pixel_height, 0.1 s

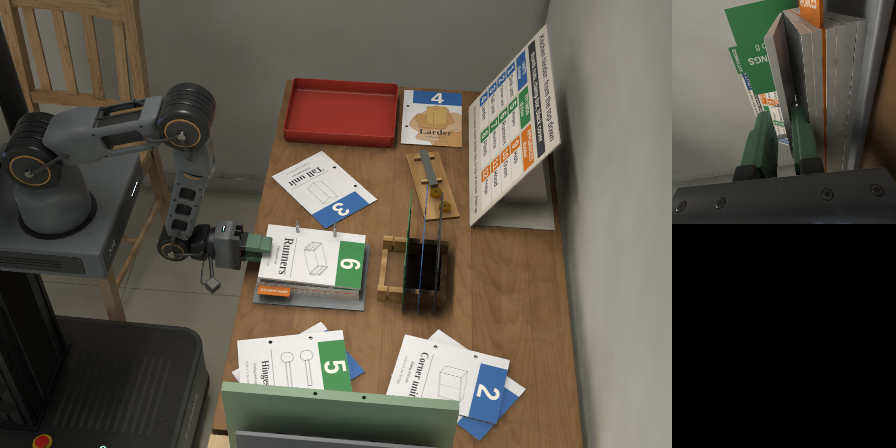R -145 1403 1259, 99 5 -10, -5 100 0, 16. Base. Camera 1464, 0 73 69, 100 0 0

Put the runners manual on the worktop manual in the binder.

R259247062500500500499 B500500500
